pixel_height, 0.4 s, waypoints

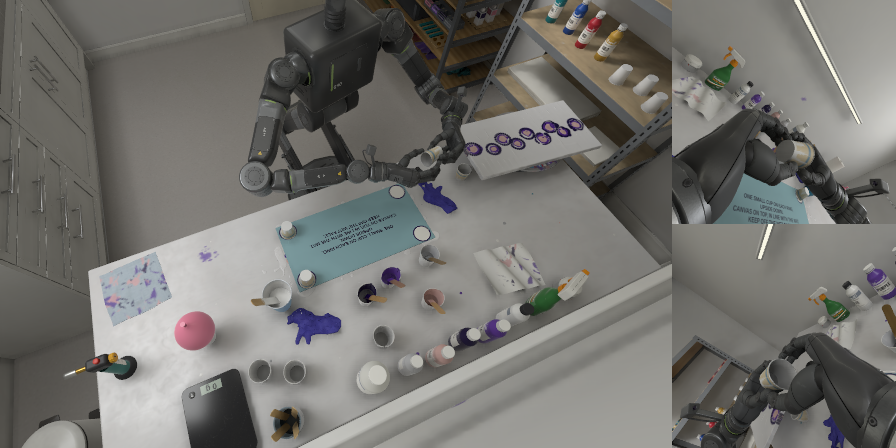R 282 817 651, 79 0 62, 62 0 -79, 53, tips 15 13 124, 24 80 125, 7 80 125, -10 41 63, -21 39 58. L 311 818 674, -79 0 -62, -62 0 79, 28, tips 15 -23 125, 24 -67 126, 6 -66 125, -10 -41 58, -21 -41 53. Base. Camera 1097, 0 89 46, 100 0 0

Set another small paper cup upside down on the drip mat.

R423161280499500501501t500500500i500500500m500500500r499500502l501500501 L441154265507501489485t501492498i499505499m500503499r500500500l501501501 B500500500
